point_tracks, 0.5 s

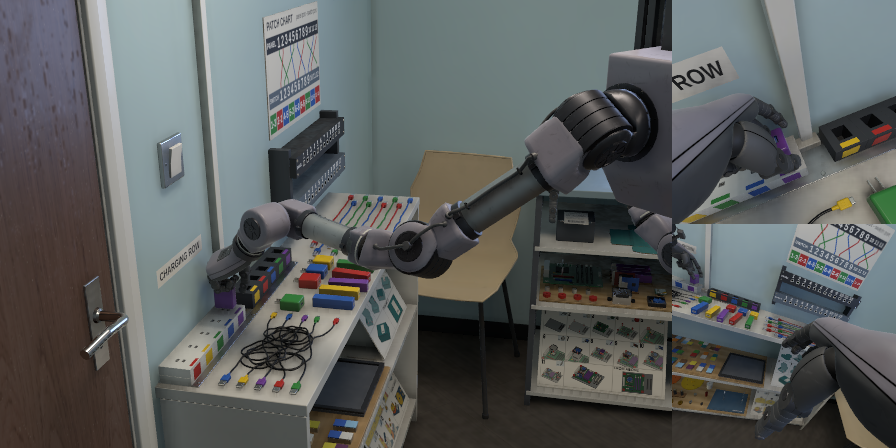R 458 -36 1936, -35 92 17, -84 -39 38, 96, tips 15 -12 123, 26 105 124, 5 106 125, -16 106 122, -40 102 103. L -213 136 1718, 11 77 63, 97 5 -24, 17, tips 21 -33 125, 25 -97 125, 5 -34 76, -11 -33 67, -26 -32 61. Base. Camera 785, -3 -94 -34
0: (548.4, 160.4, 1.915)
1: (551.4, 217.2, 1.914)
2: (505.9, 198.4, 1.958)
3: (0.015, -0.012, 0.123)
4: (0.026, 0.105, 0.124)
5: (0.005, 0.106, 0.125)
6: (-0.016, 0.106, 0.122)
7: (-0.040, 0.102, 0.103)
10: (222.5, 244.9, 1.643)
11: (242.3, 288.5, 1.713)
12: (225.6, 287.3, 1.722)
13: (0.021, -0.033, 0.125)
14: (0.025, -0.097, 0.125)
15: (0.005, -0.034, 0.076)
16: (-0.011, -0.033, 0.067)
17: (-0.026, -0.032, 0.061)
base: (0.000, 0.000, 0.000)

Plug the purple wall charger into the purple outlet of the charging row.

0: (548.5, 160.4, 1.916)
1: (551.4, 217.2, 1.914)
2: (505.9, 198.4, 1.958)
10: (229.6, 243.5, 1.663)
11: (246.0, 291.7, 1.721)
12: (230.0, 290.3, 1.730)
13: (0.021, -0.034, 0.124)
14: (0.025, -0.095, 0.125)
15: (0.005, -0.034, 0.077)
16: (-0.010, -0.033, 0.068)
17: (-0.026, -0.032, 0.062)
